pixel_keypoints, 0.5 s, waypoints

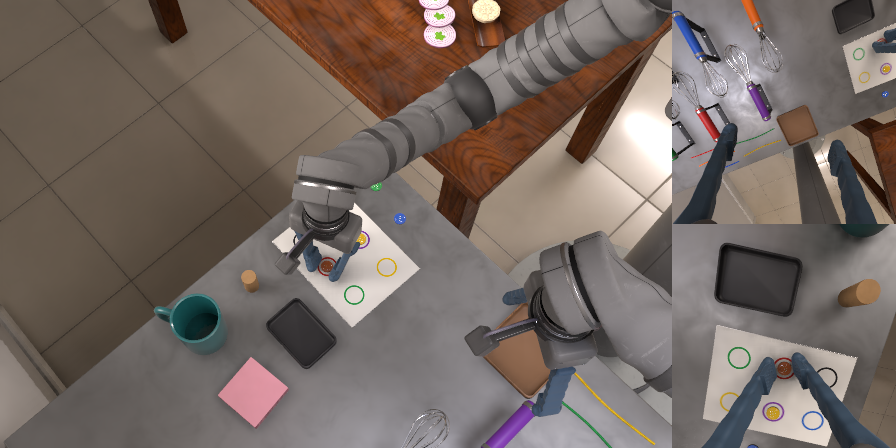R -17 67 1246, -2 49 87, -90 -39 20, 23. L 239 154 943, 3 40 92, -16 -90 40, 124. Camera 1185, -3 -40 -92

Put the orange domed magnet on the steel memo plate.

R493466443513549440464517448
